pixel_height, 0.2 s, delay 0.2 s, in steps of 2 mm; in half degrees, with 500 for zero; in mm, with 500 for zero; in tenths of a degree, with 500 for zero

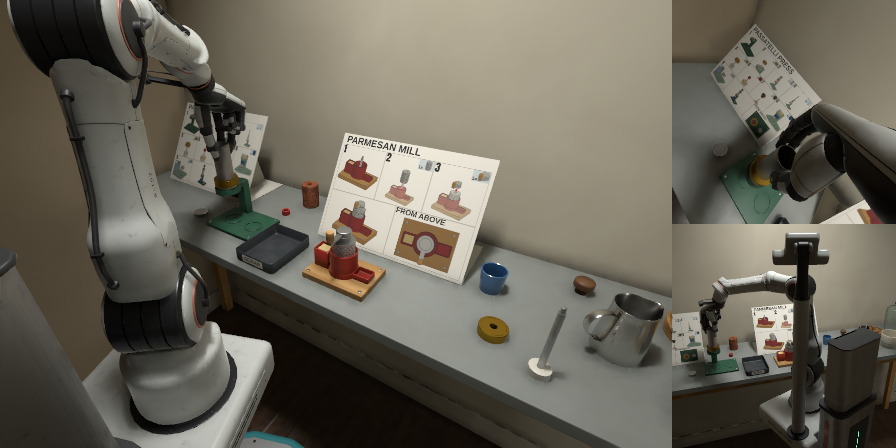R -327 332 976, -1 100 -1, 16 1 99, 39, tips 20 36 176, 34 96 178, 9 97 178, -15 61 79, -31 59 72. Base. Camera 1388, -1 51 86, 100 1 0

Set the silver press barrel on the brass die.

R220150526499562498485t501517496i499493499m500489497r500500500l501500500 B500500500
